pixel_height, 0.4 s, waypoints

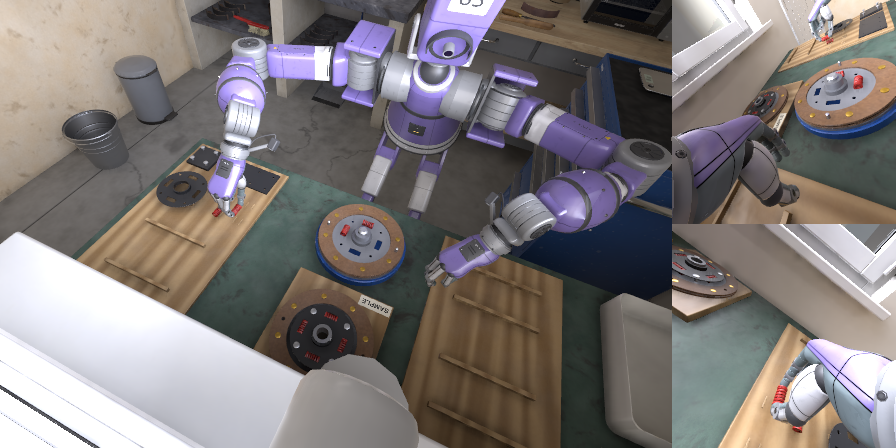R -206 664 524, 0 100 0, -41 0 -91, 13, tips 15 26 124, 15 65 125, 7 44 67, -10 40 59. L 295 657 352, 0 100 0, 93 0 36, 43, tips 14 -18 124, 23 -75 126, 6 -76 126, -10 -40 66. Base. Camera 730, 6 80 59, 100 -7 0

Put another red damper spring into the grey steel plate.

R261202108500500500487t501507499i501493498m500500496r500501498 L442274072500500500501t500500500i500499500r500500500 B500500500
